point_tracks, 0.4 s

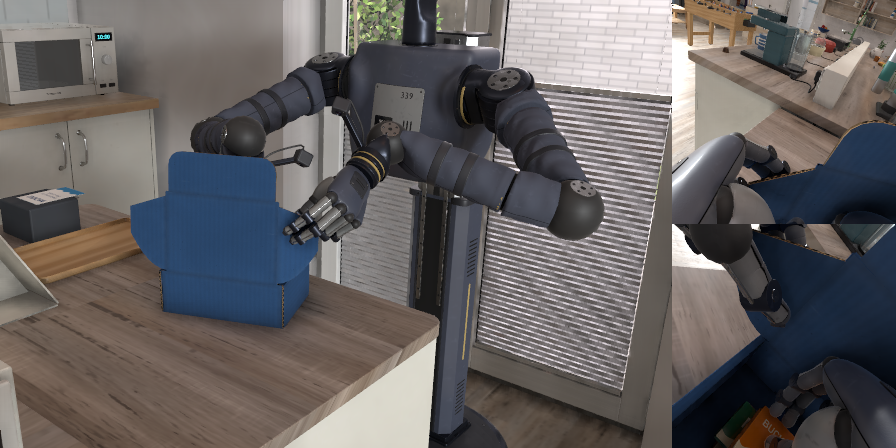R -145 78 1151, -1 91 41, -5 41 -91, 15, tips 15 32 125, 24 62 125, 6 61 125, -10 41 68, -21 40 59. L -65 6 1075, -80 60 10, -13 -32 94, 29, tips 15 -26 124, 24 -69 125, 6 -71 126, -10 -41 66, -22 -39 59. Base. Camera 1379, 2 -95 -32
0: (243.1, 202.9, 1.102)
1: (248.0, 265.7, 1.167)
2: (244.5, 275.6, 1.135)
3: (0.015, 0.032, 0.125)
4: (0.024, 0.062, 0.125)
5: (0.006, 0.061, 0.125)
6: (-0.010, 0.041, 0.068)
7: (-0.021, 0.040, 0.059)
10: (355.3, 179.2, 1.064)
11: (291.6, 221.6, 1.098)
12: (293.8, 231.9, 1.053)
13: (0.015, -0.026, 0.124)
14: (0.024, -0.069, 0.125)
15: (0.006, -0.071, 0.126)
16: (-0.010, -0.041, 0.066)
17: (-0.022, -0.039, 0.059)
base: (0.000, 0.000, 0.000)

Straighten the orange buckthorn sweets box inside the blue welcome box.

0: (253.1, 179.8, 1.139)
1: (255.9, 247.4, 1.190)
2: (250.7, 255.0, 1.146)
3: (0.015, 0.029, 0.125)
4: (0.024, 0.069, 0.126)
5: (0.007, 0.067, 0.125)
6: (-0.010, 0.041, 0.067)
10: (394.0, 187.6, 1.057)
11: (331.2, 227.0, 1.106)
12: (329.5, 236.4, 1.065)
14: (0.024, -0.066, 0.125)
15: (0.006, -0.063, 0.124)
16: (-0.010, -0.040, 0.066)
17: (-0.021, -0.039, 0.059)
